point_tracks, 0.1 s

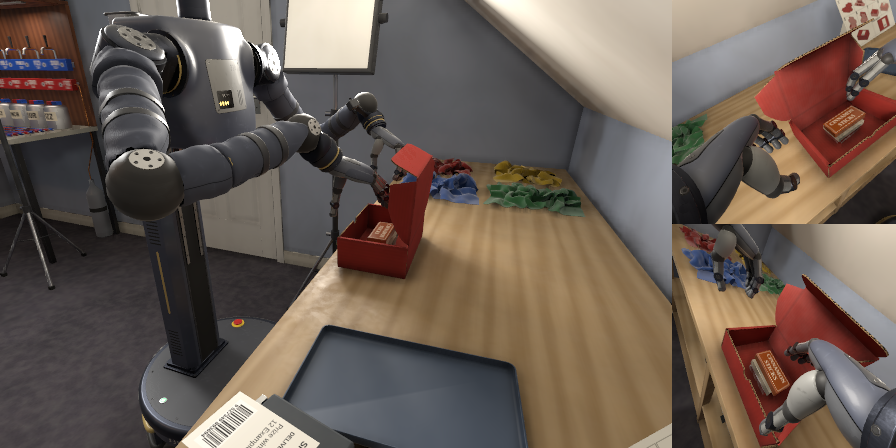R 50 -42 854, 10 84 53, 95 -25 21, 96, tips 15 -13 123, 21 105 124, 4 106 125, -13 107 122, -28 104 102. L 137 -137 1040, -14 99 7, -84 -16 51, 47, tips 15 -16 124, 21 -78 125, 4 -78 125, -13 -78 122, -28 -80 109. Base. Camera 1177, 0 -92 -39
0: (353.0, 155.1, 0.790)
1: (333.0, 210.8, 0.842)
2: (380.6, 198.6, 0.866)
3: (0.015, -0.013, 0.123)
4: (0.021, 0.105, 0.124)
5: (0.004, 0.106, 0.125)
6: (-0.013, 0.107, 0.122)
7: (-0.028, 0.104, 0.102)
10: (391.0, 130.0, 1.031)
11: (373.5, 172.5, 1.057)
12: (395.6, 174.7, 1.022)
13: (0.015, -0.016, 0.124)
14: (0.021, -0.078, 0.125)
15: (0.004, -0.078, 0.125)
16: (-0.013, -0.078, 0.122)
17: (-0.028, -0.080, 0.109)
base: (0.000, 0.000, 0.000)

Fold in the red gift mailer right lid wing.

0: (353.3, 152.8, 0.857)
1: (339.7, 207.2, 0.901)
2: (382.0, 191.8, 0.930)
4: (0.021, 0.106, 0.124)
7: (-0.028, 0.105, 0.102)
10: (401.1, 129.4, 1.051)
11: (382.9, 170.8, 1.065)
12: (406.3, 173.0, 1.038)
